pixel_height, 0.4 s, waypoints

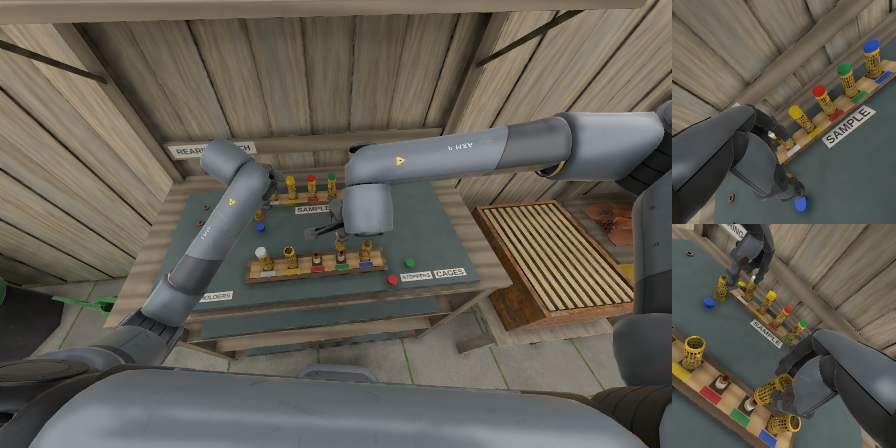R 11 451 317, 0 100 0, -19 0 98, 20, tips 17 27 124, 25 63 124, 6 63 125, -14 43 58. L -191 462 452, 0 100 0, 3 0 -100, 43, tips 16 -9 125, 27 -87 127, 6 -49 99, -13 -40 67. Base. Head 3 53. Camera 621, 0 80 60, 100 0 0

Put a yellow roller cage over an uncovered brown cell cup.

R339231169500500500485t501507499i500497499m500497499r500500499 L268194159500500500553t500522497i502481497m500442526r500500500 B500500500 E501500
